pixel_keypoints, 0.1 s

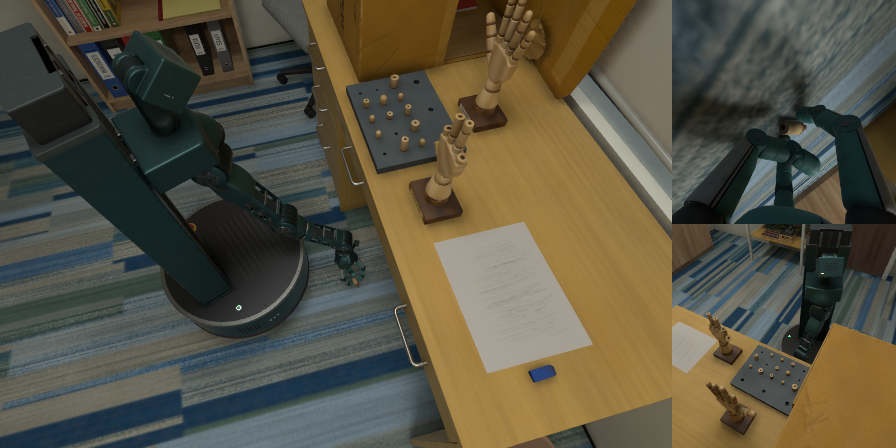R 74 229 1589, 31 83 46, 38 34 -86, 37, tips 0 29 106, 22 13 153, -22 13 153. Base. Camera 1512, -3 -48 -87

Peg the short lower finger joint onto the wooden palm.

R508546500515576497518584504t500500499i498499501m502499501 B500500500
